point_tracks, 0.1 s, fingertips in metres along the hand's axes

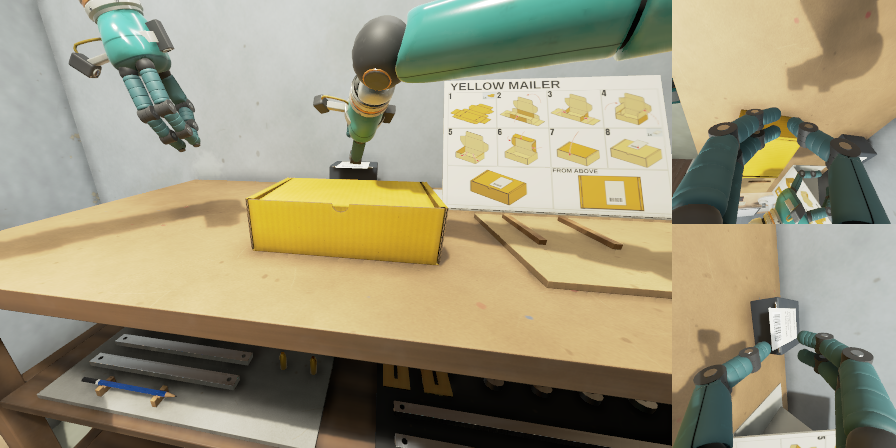R 39 -167 533, -7 13 99, 9 -99 13, 29, tips 0 -23 145, 12 23 147, -12 23 147. L -220 -130 384, 30 84 46, -9 -45 89, 6, tips 0 12 145, 12 -11 146, -12 -11 147. Base. Head 10 20. Camera 159, 0 -94 -34
0: (364.3, 109.3, 0.414)
1: (353.0, 153.3, 0.529)
2: (354.9, 130.8, 0.536)
3 thumb: (0.000, -0.023, 0.145)
4 index: (0.012, 0.023, 0.147)
5 middle: (-0.012, 0.023, 0.147)
10: (133.3, 42.1, 0.329)
11: (190.2, 134.2, 0.395)
12: (182.7, 137.0, 0.372)
13 thumb: (0.000, 0.012, 0.145)
14 index: (0.012, -0.011, 0.146)
15 middle: (-0.012, -0.011, 0.147)
base: (0.000, 0.000, 0.000)
head: (0.173, 0.349)

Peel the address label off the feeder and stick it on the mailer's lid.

0: (348.2, 116.9, 0.425)
1: (344.7, 156.0, 0.543)
2: (345.9, 133.1, 0.547)
3 thumb: (0.000, -0.024, 0.145)
4 index: (0.012, 0.023, 0.146)
10: (131.5, 42.3, 0.330)
11: (188.5, 134.2, 0.396)
12: (181.1, 136.9, 0.373)
13 thumb: (0.000, 0.012, 0.146)
